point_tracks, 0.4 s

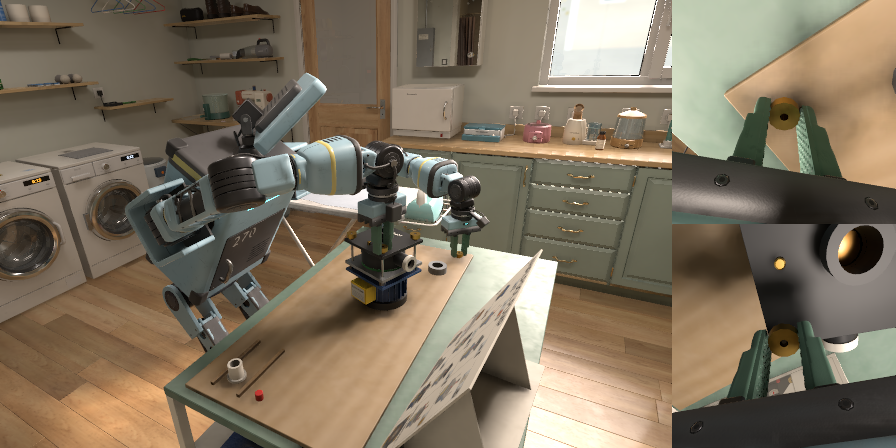R 108 52 964, 5 92 39, 76 -29 58, 24. L 384 88 1292, 5 91 40, -97 14 -21, 24. Base. Camera 633, -5 -92 -39
0: (381.5, 197.0, 0.916)
1: (374.8, 248.6, 0.951)
2: (388.0, 242.6, 0.976)
10: (460.8, 215.8, 1.243)
11: (451.5, 252.3, 1.287)
12: (464.3, 250.0, 1.296)
base: (0.000, 0.000, 0.000)

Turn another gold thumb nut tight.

0: (381.5, 197.1, 0.916)
1: (374.9, 245.2, 0.967)
2: (388.3, 246.1, 0.959)
10: (460.9, 215.7, 1.243)
11: (453.4, 251.9, 1.288)
12: (462.5, 250.3, 1.295)
